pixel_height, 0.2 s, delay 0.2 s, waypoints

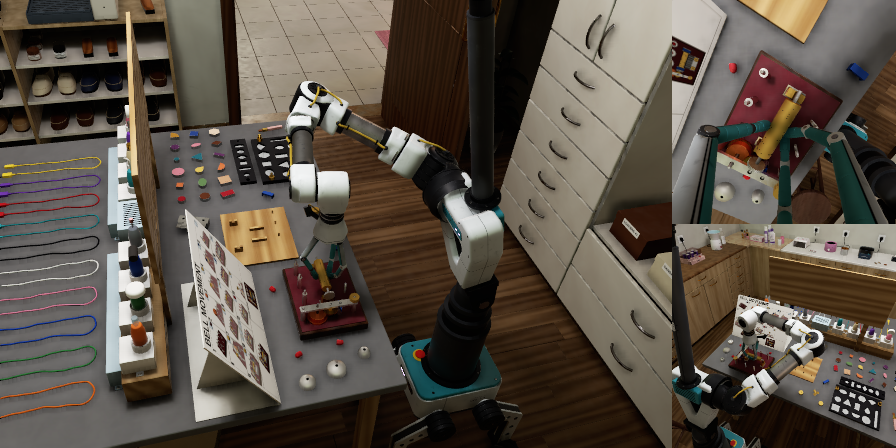R 43 1146 1072, 0 100 1, 97 0 26, 14, tips 0 -29 199, 4 4 198, -4 4 199. Base. Camera 1228, 4 67 74, 100 -6 0

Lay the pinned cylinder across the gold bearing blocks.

R326275074499500500508t500520495i477486488m522484488 B500500500
